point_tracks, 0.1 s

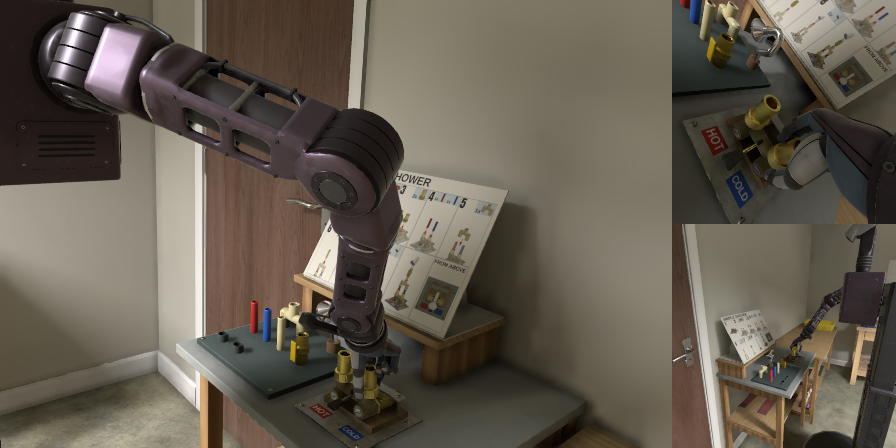R 50 262 892, -5 97 23, 44 -18 88, 39, tips 13 13 104, 20 65 105, 5 65 105, -8 34 55, -18 32 50. Base. Camera 513, 6 -97 -23
0: (370.9, 315.9, 0.865)
1: (358.5, 394.0, 0.866)
2: (373.1, 377.8, 0.918)
3: (0.013, 0.013, 0.104)
4: (0.020, 0.065, 0.105)
5: (0.005, 0.065, 0.105)
6: (-0.008, 0.034, 0.055)
7: (-0.018, 0.032, 0.050)
base: (0.000, 0.000, 0.000)

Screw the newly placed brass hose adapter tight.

0: (371.8, 316.1, 0.866)
1: (359.5, 394.1, 0.867)
2: (374.1, 378.0, 0.919)
3: (0.014, 0.014, 0.104)
5: (0.005, 0.066, 0.105)
